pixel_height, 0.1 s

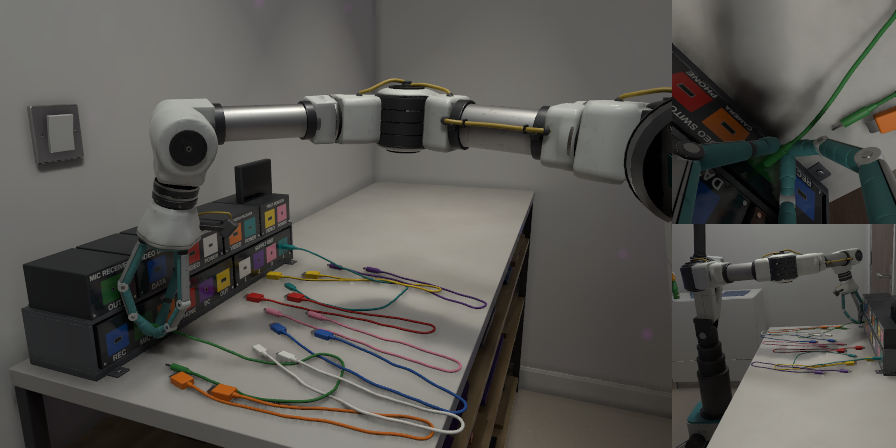R -272 348 745, -25 96 11, -15 7 -99, 5, tips 0 -11 198, 5 7 199, -4 7 198. Base. Camera 393, 0 25 97, 100 1 0

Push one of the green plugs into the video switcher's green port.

R158321053500500500515t500494502i510501501m488502501 B500500500
